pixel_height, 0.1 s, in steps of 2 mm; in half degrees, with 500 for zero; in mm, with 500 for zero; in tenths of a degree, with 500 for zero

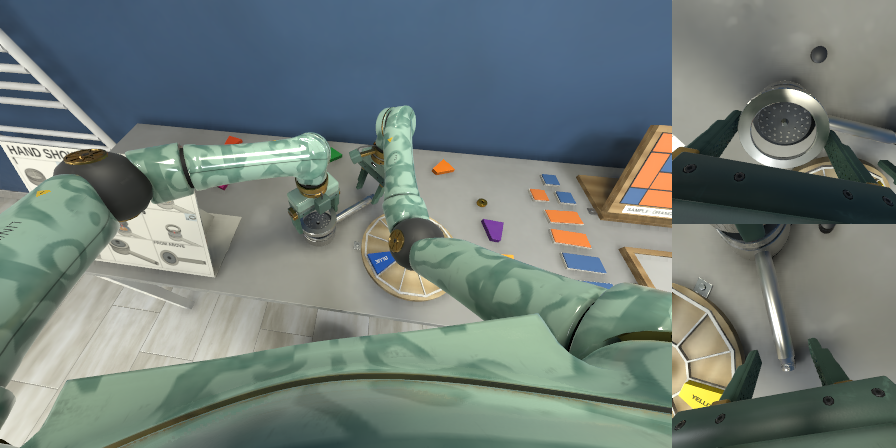R 94 519 434, -21 97 -14, -58 -1 81, 60. L -50 496 328, 0 100 0, 79 0 61, 102. Base. Camera 1394, 0 85 53, 100 0 0

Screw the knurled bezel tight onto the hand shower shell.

R367192436 L316217449500500500494 B500500500
